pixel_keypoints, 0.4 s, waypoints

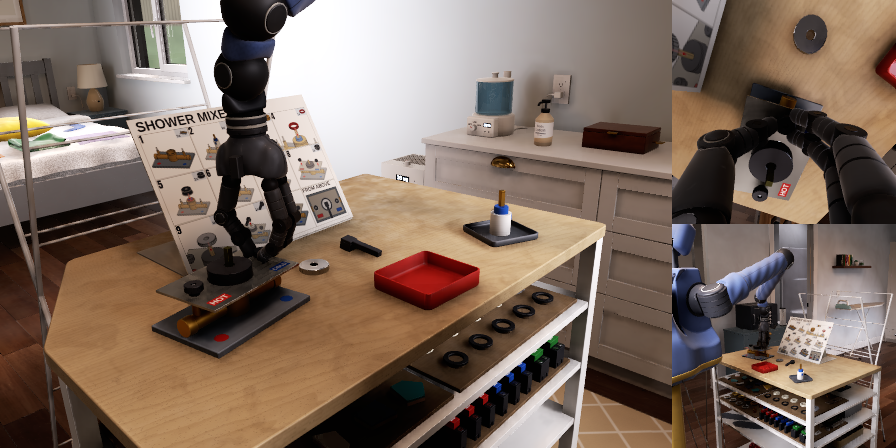R -120 34 907, 5 94 32, 93 7 -35, 12, tips 0 -19 176, 15 16 178, -15 15 177. Camera 420, -4 -94 -33

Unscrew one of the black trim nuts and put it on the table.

R415421496417534488429529510t500514494i500489496m500492497
